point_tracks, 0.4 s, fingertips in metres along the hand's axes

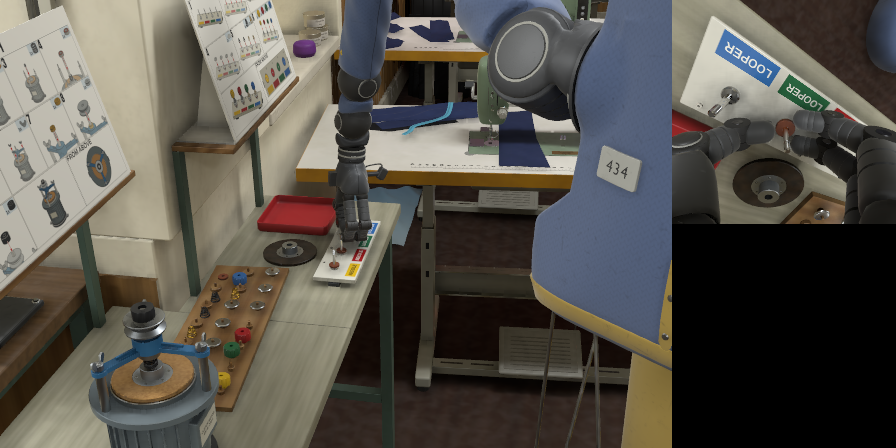R 27 27 2010, -3 93 36, 29 35 -89, 17, tips 0 -21 158, 15 19 160, -15 19 160. Base. Camera 936, -4 -90 -44
0: (349.3, 184.0, 1.967)
1: (344.6, 232.2, 2.027)
2: (349.7, 238.3, 1.994)
3 thumb: (0.000, -0.021, 0.158)
4 index: (0.015, 0.019, 0.160)
5 middle: (-0.015, 0.019, 0.160)
base: (0.000, 0.000, 0.000)

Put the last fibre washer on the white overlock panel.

0: (349.1, 174.2, 1.957)
1: (344.3, 223.0, 2.017)
2: (349.4, 228.9, 1.984)
3 thumb: (0.000, -0.021, 0.159)
4 index: (0.015, 0.018, 0.160)
